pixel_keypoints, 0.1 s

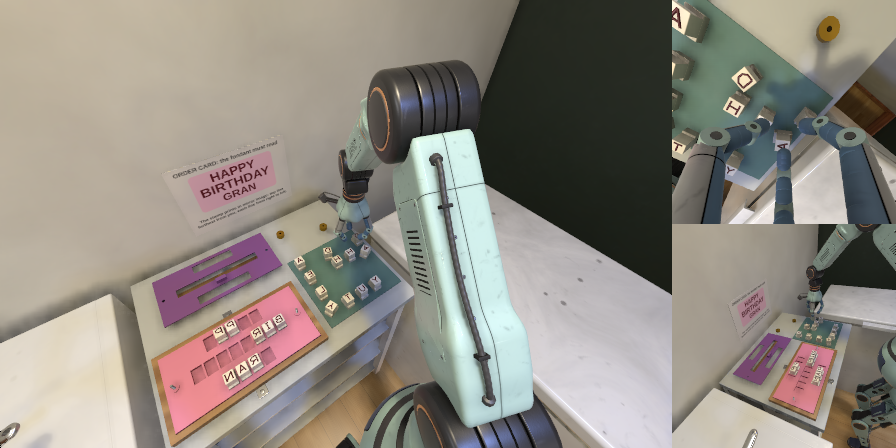R 47 28 849, 0 68 73, 77 -47 44, 39, tips 0 -27 147, 24 14 147, -24 14 147. Base. Camera 1544, 0 -68 -73

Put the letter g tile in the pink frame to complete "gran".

R521464532513511534525501526t500500500i500500500m500500500
